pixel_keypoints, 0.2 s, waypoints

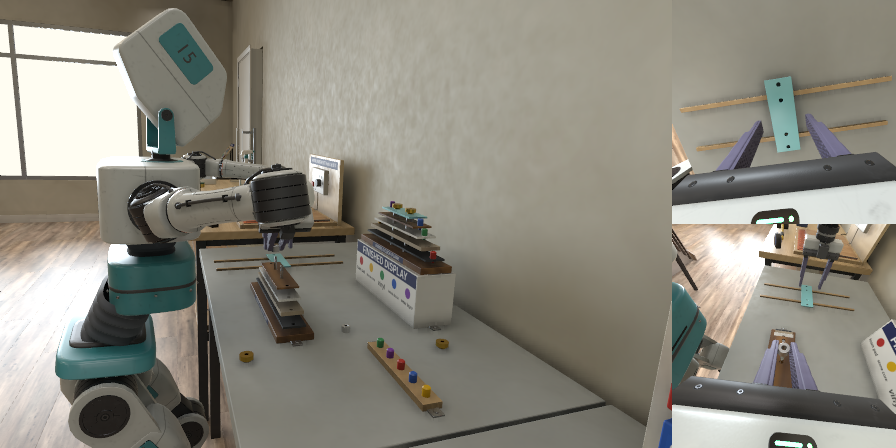R -163 57 1227, -28 48 83, 94 -2 33, 21. L -211 78 1656, -3 98 20, 95 -3 32, 79. Base. Camera 477, 4 -98 -20

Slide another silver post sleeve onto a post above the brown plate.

R448504501436534503443535498 B500500500
